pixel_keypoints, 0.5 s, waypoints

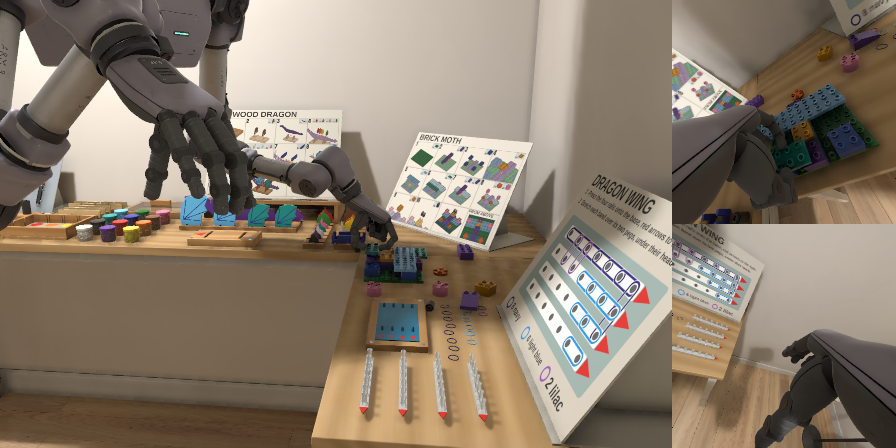R -143 -31 559, 1 97 24, 88 11 -46, 96, tips 15 -12 123, 26 105 124, 5 106 125, -16 106 122, -40 102 103. L 86 62 1289, -3 97 25, -100 -2 -8, 15, tips 15 -25 109, 23 -65 109, 5 -45 63, -12 -42 56, -28 -40 52. Base. Camera 414, -1 -97 -25

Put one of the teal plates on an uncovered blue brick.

R350271500t500500500i500500500m500500500r500500500 L540466501531540502540540502t504482492i499516491m500500501r500499500l500499499 B500500500
